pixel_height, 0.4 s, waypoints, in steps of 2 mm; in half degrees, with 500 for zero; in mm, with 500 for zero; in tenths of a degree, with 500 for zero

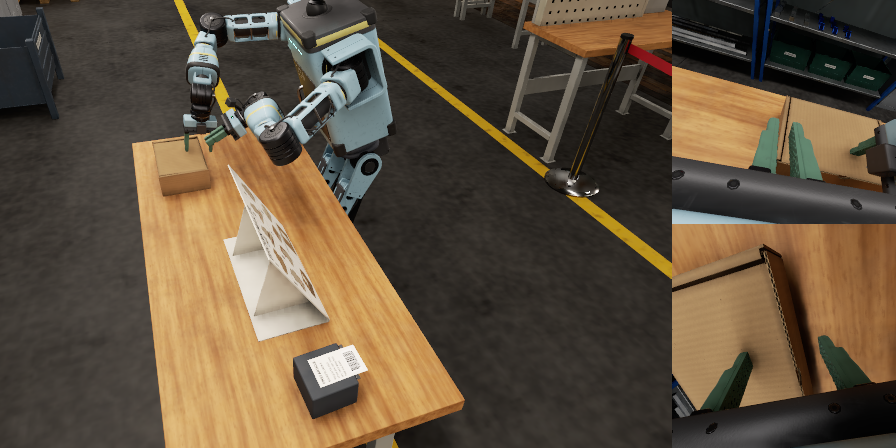R -474 928 1617, -17 98 -5, 93 17 33, 74. L -393 816 1471, -82 46 -33, -38 -2 92, 13. Base. Camera 1810, 2 62 79, 100 -3 0

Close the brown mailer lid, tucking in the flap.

R196137461500500499503 L208139497 B500500500
